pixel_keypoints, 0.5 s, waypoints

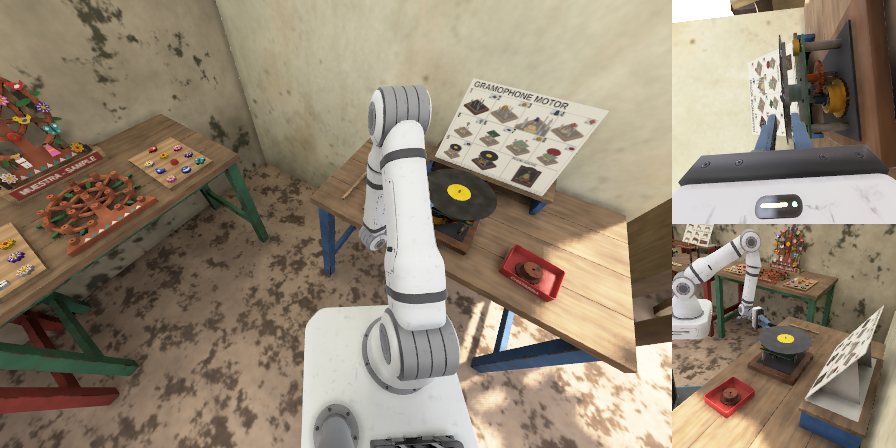R 308 -53 766, 87 -41 28, 1 58 82, 20. Base. Camera 740, 0 -58 -81

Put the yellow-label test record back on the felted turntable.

R542512470575475442569501499 B500500500
